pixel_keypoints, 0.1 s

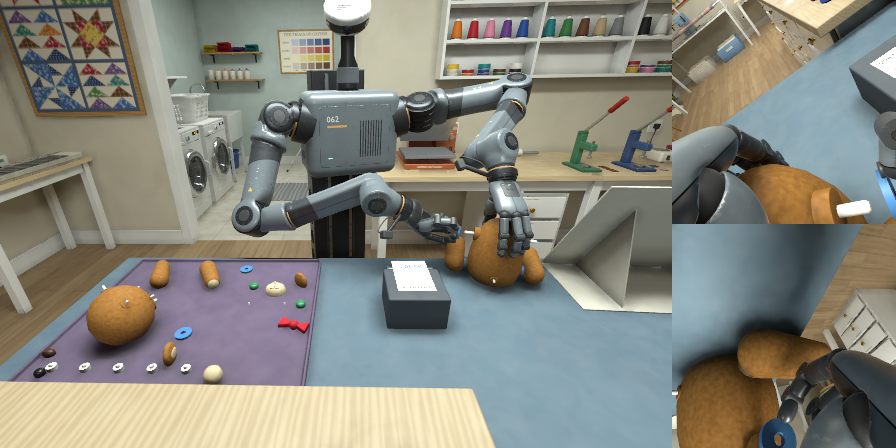R 299 17 791, 93 11 -35, 28 39 88, 13, tips 17 25 108, 26 65 110, 6 45 64, -14 43 57. L 373 37 764, -1 90 43, -6 -43 90, 95, tips 11 11 122, 28 -98 125, 6 -103 125, -17 -97 121. Base. Camera 469, -2 -91 -42

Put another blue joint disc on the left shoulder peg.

R573501499622508505622513491t502511495i499488494m500500501r500500500 L669456502648513494668543512t508440499i498529501m500517500r500506501
